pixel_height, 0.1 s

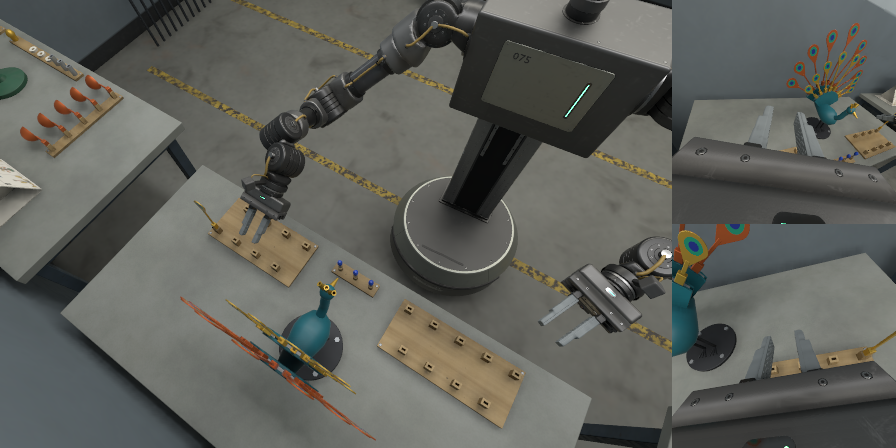R -249 860 392, -48 56 -68, -83 -4 55, 30. L 357 684 120, -83 20 -53, -54 0 84, 30. Base. Camera 1031, -3 90 44, 100 4 0

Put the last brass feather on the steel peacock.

R240224142499500499500 L554329346
